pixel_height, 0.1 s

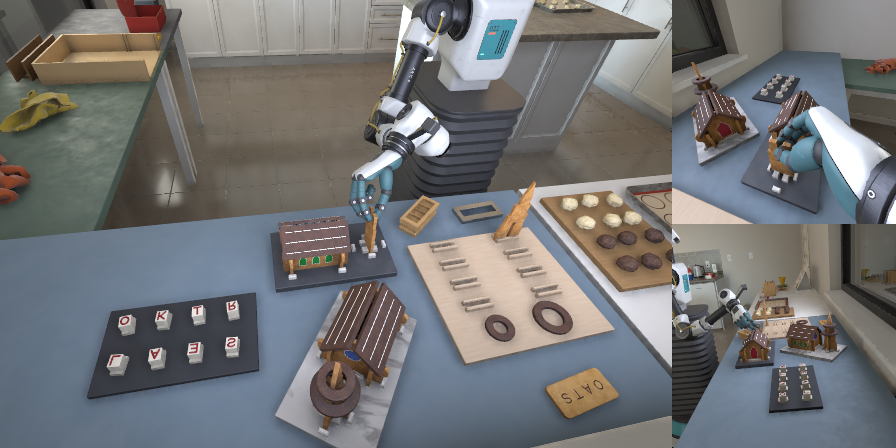R 98 512 550, 5 77 -63, -97 -11 -22, 1, tips 16 41 123, 22 58 125, 4 57 124, -10 40 66, -21 39 60. Base. Camera 624, 3 70 71, 100 -4 0

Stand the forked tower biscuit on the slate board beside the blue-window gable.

R372214111500500500504t500497500i500503500m500503500r500500500l500500500 B500500500
